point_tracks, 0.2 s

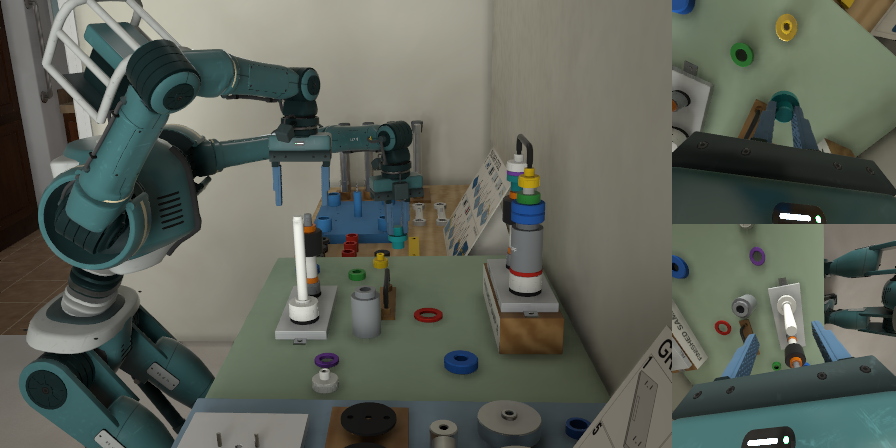R -63 -47 1283, 1 97 25, -100 0 4, 74. L 139 9 1549, 6 95 30, 98 -11 16, 23. Base. Camera 596, -5 -95 -29
0: (299.4, 133.2, 1.254)
1: (326.3, 197.7, 1.281)
2: (275.8, 197.8, 1.285)
10: (394.9, 175.0, 1.514)
11: (405.8, 225.9, 1.553)
12: (387.5, 228.0, 1.546)
base: (0.000, 0.000, 0.000)

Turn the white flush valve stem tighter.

0: (315.3, 135.4, 1.249)
1: (341.7, 199.6, 1.281)
2: (292.8, 202.9, 1.251)
10: (375.6, 160.8, 1.475)
11: (385.2, 213.9, 1.511)
12: (369.5, 215.0, 1.510)
